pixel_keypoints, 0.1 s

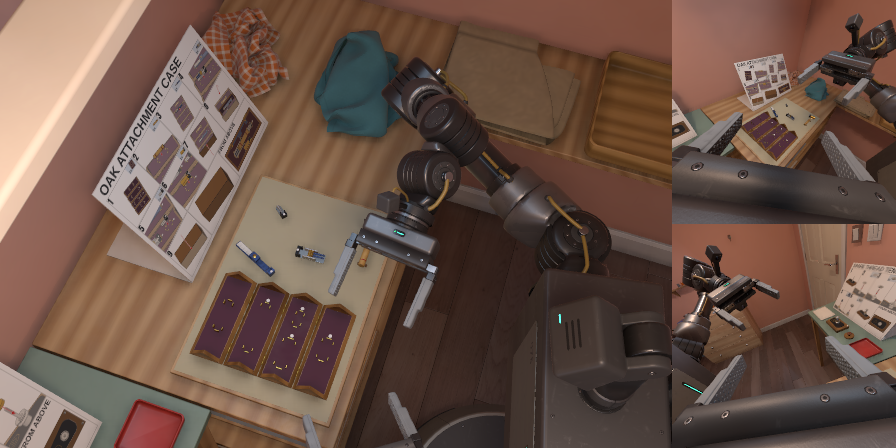R 53 115 1145, -41 90 -13, -88 -36 30, 110. L 22 256 1060, -30 -60 74, 96 -20 22, 110. Camera 1461, 2 -48 -88

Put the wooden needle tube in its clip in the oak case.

R566503505561632512506596502 L545878500
